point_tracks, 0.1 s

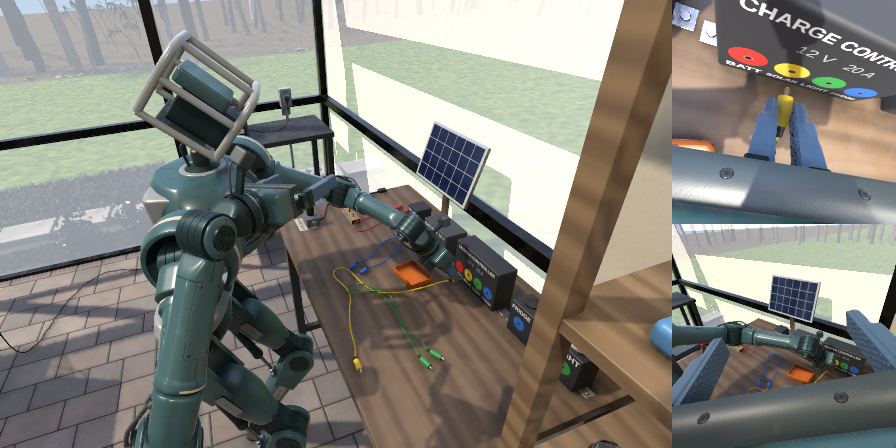R -59 -72 679, 53 -41 74, 83 8 -56, 110. L 328 142 1104, 66 63 42, 31 28 -91, 13. Base. Camera 1575, -6 -85 -52
0: (252.0, 207.8, 0.590)
1: (272.2, 180.4, 0.715)
2: (331.5, 181.7, 0.643)
10: (428.8, 247.9, 1.054)
11: (456.4, 276.2, 1.089)
12: (449.6, 271.6, 1.119)
base: (0.000, 0.000, 0.000)

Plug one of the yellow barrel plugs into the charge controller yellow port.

10: (430.6, 247.5, 1.055)
11: (456.7, 275.0, 1.095)
12: (452.6, 272.1, 1.114)
